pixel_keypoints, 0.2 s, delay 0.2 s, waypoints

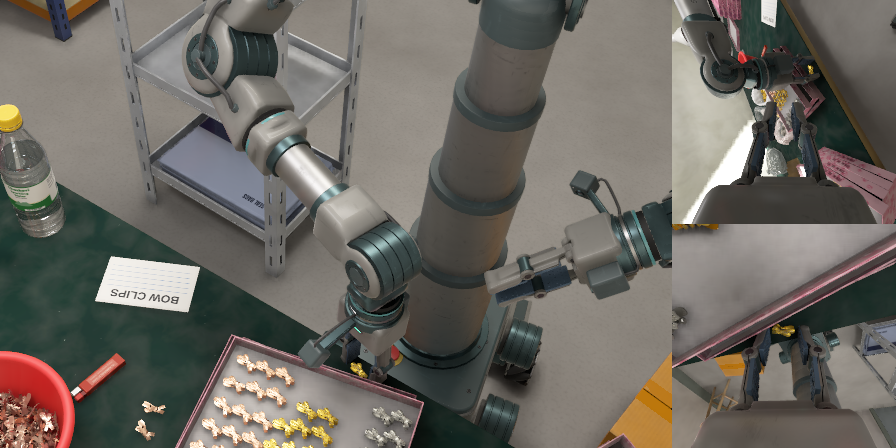R 36 179 1049, -6 64 76, -68 -59 43, 36. L 190 70 922, -87 36 33, 48 52 70, 19. Camera 936, 6 -63 -77

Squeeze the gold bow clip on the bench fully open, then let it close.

R536627498543726498513684498 L770539500
